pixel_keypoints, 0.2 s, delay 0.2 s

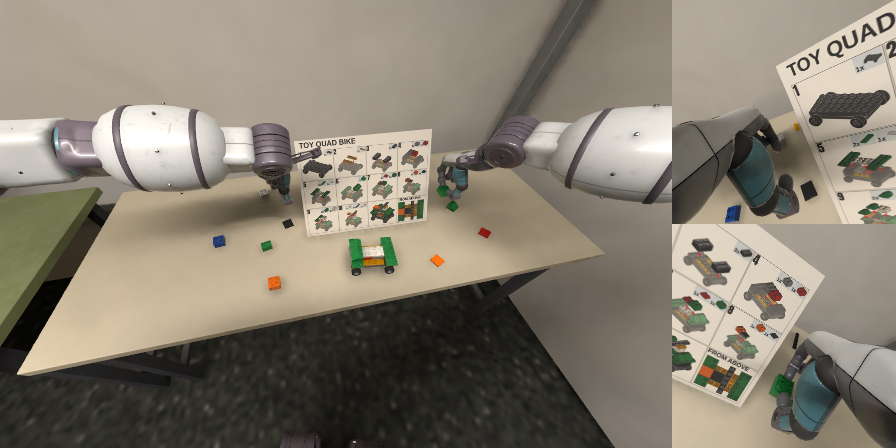R 357 -108 728, 2 68 73, -9 -73 68, 14, tips 25 34 133, 26 80 136, 9 56 79. L -167 -93 690, 1 62 78, 49 68 -55, 26, tips 24 -26 133, 25 -90 135, 9 -55 93. Base. Head 6 51. Camera 611, 0 -63 -77

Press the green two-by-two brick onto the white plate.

R604423434593477441591471430t501513495i502486494m500500500 L437405500448461496442446504t500500500i500500500m500500499 B500500500
